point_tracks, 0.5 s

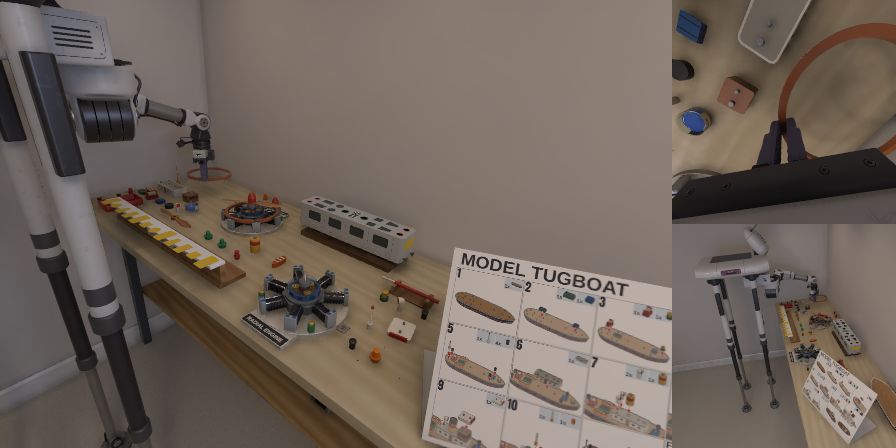R -539 -190 1333, -7 91 42, -14 -42 90, 9. Base. Camera 501, 8 -91 -41
0: (200.7, 147.5, 1.283)
1: (203.0, 177.8, 1.320)
2: (204.6, 175.7, 1.346)
base: (0.000, 0.000, 0.000)

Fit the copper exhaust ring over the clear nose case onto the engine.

0: (202.8, 132.3, 1.218)
1: (204.7, 164.4, 1.259)
2: (206.8, 163.1, 1.277)
